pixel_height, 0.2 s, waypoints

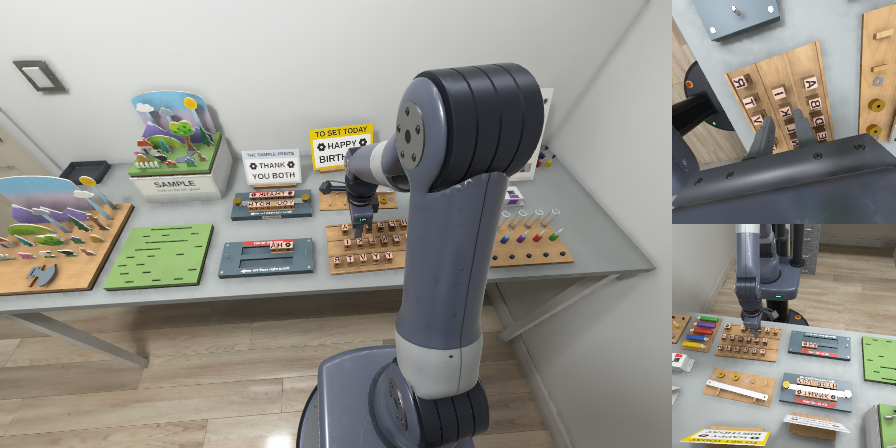R 57 594 455, 0 100 0, -9 0 100, 29. Base. Camera 685, 0 78 62, 100 0 0

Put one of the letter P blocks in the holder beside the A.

R375227089500500499500 B500500500
